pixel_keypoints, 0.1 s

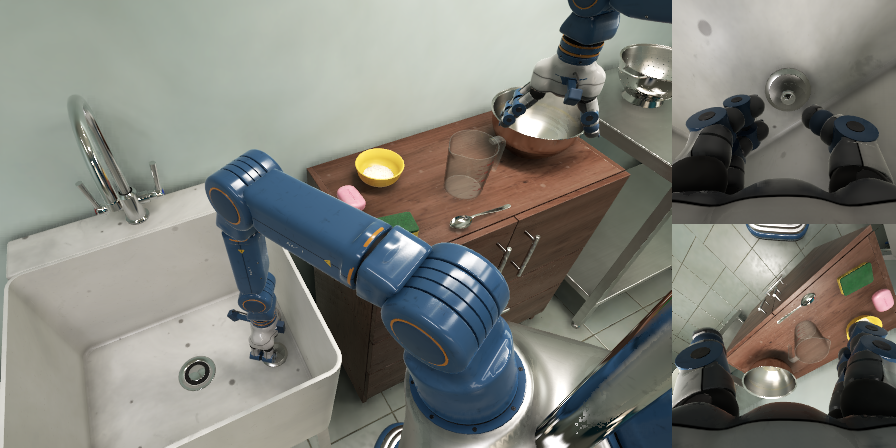R 375 -183 770, 1 68 74, -94 -24 23, 115, tips 0 -72 116, 15 70 117, -15 70 117. L -161 286 1065, 1 68 74, 21 -72 66, 33, tips 0 29 116, 15 -27 117, -15 -27 117. Camera 1056, -1 -68 -74

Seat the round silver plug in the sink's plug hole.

R738246500 L428637503437658505430692501t500499499i500500500m500500500
